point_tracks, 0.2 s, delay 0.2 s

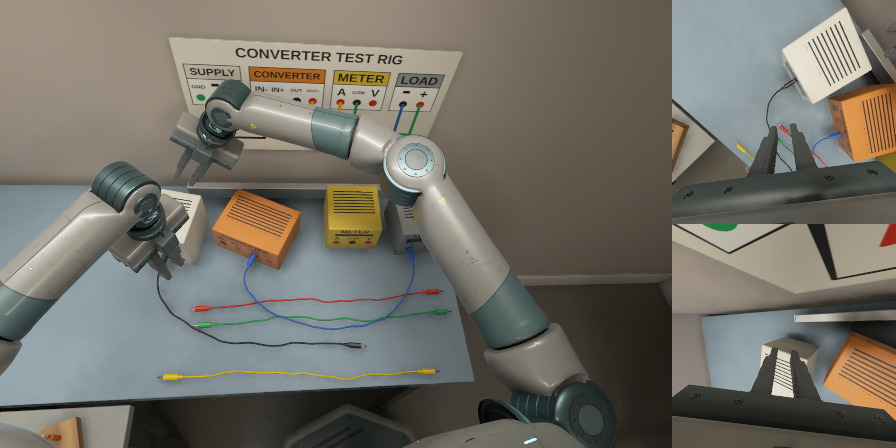R -334 -107 915, -57 40 72, 81 40 42, 23. L -327 84 812, -10 50 86, 51 -72 48, 23. Base. Camera 931, 10 -51 -85
0: (203.4, 146.2, 0.829)
1: (175.6, 170.4, 0.906)
2: (194.3, 179.2, 0.924)
10: (153.1, 236.9, 0.710)
11: (177.4, 257.4, 0.823)
12: (162.1, 274.2, 0.802)
base: (0.000, 0.000, 0.000)

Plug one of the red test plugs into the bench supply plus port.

0: (203.2, 146.2, 0.829)
1: (175.5, 170.4, 0.906)
2: (194.2, 179.2, 0.924)
10: (163.0, 250.1, 0.712)
11: (182.9, 267.7, 0.826)
12: (174.4, 287.4, 0.804)
